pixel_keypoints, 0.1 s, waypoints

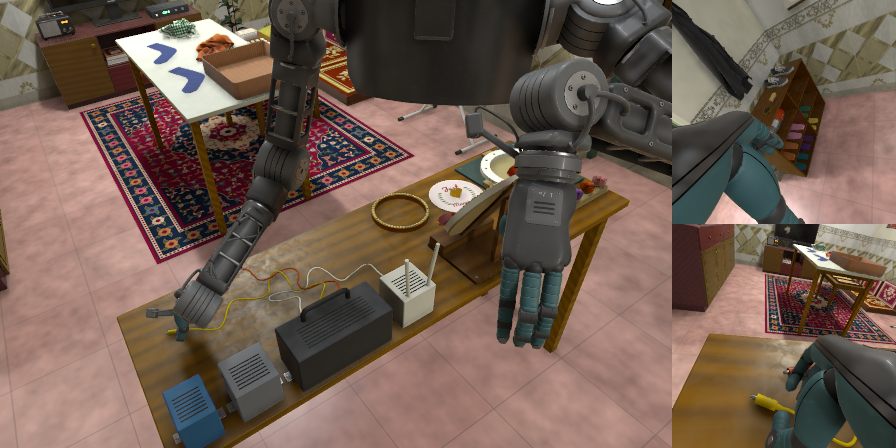R -359 240 1102, -31 78 55, -19 -62 76, 15, tips 18 26 106, 17 68 108, 7 44 74, -10 40 66. L 202 81 555, 5 77 64, 26 -63 73, 96, tips 15 12 123, 21 -106 124, 4 -106 125, -13 -107 122. Base. Camera 891, -6 -77 -64

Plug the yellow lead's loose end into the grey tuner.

R349604507342668504342647508t500500500i500501500m500500499r500500500 L691482501 B500500500
